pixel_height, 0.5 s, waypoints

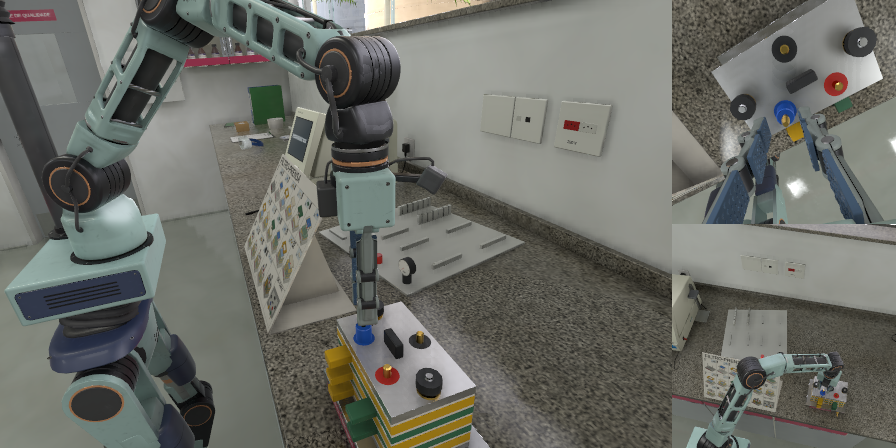R 18 293 407, -1 100 -1, 9 -1 -100, 34. Base. Camera 498, -3 41 91, 100 7 0

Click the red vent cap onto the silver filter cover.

R374249220496491505503 B500500500
